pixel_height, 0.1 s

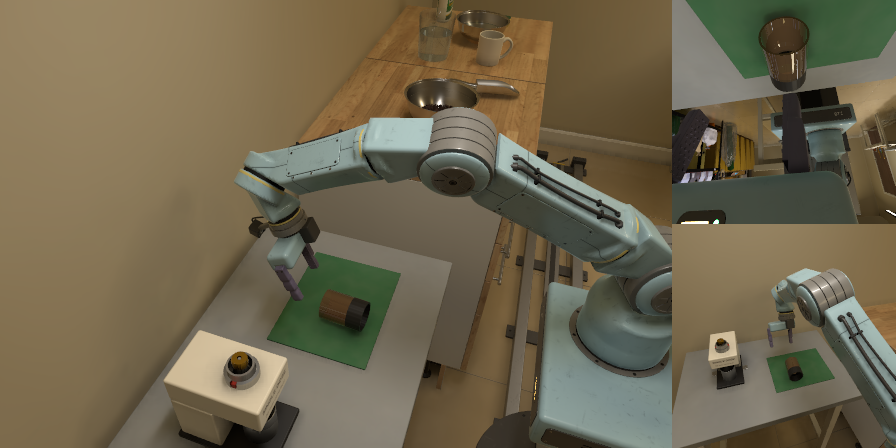R -45 674 672, 39 91 -13, 30 1 95, 72. Base. Camera 813, 0 65 76, 100 0 0

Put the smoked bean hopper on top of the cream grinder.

R319265108497507493500 B500500500
